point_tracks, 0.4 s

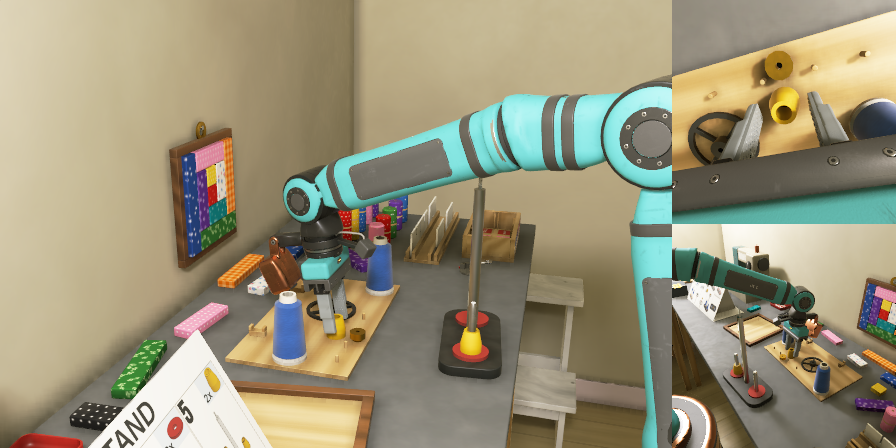R -1 164 1220, 15 96 25, -33 29 -90, 50. Base. Camera 572, 0 -95 -31
0: (323.7, 252.4, 1.190)
1: (341.1, 309.7, 1.252)
2: (327.7, 326.3, 1.189)
base: (0.000, 0.000, 0.000)

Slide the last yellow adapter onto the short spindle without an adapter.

0: (323.0, 252.4, 1.190)
1: (339.3, 311.2, 1.246)
2: (328.3, 324.8, 1.194)
